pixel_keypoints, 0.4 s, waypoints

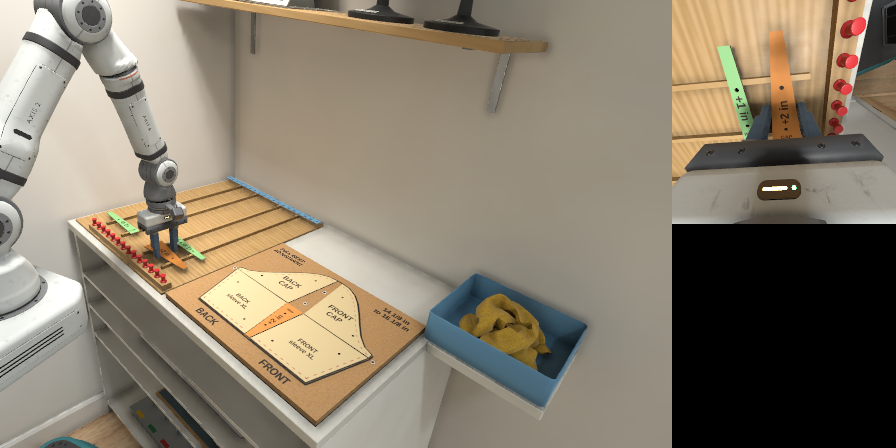R -449 68 1165, -10 88 46, -66 28 -70, 38. Base. Camera 665, 10 -89 -45

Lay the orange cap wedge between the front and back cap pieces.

R326469494337527490322535499 B500500500
